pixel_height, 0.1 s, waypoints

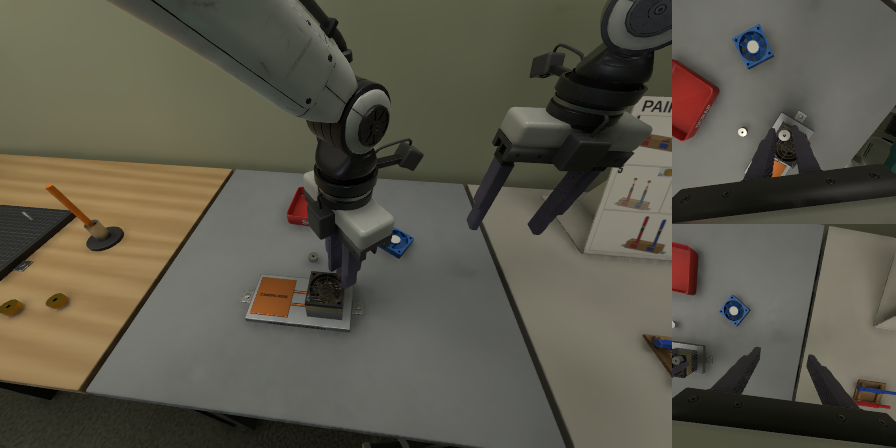R 266 283 278, 0 100 0, 99 0 -11, 84. L 10 354 235, 0 100 0, 55 1 -83, 28. Base. Head -4 46. Camera 429, 0 72 70, 100 0 0

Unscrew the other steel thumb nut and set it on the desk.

R504221147500500500500 L341271075499558500500 B500500500 E501500
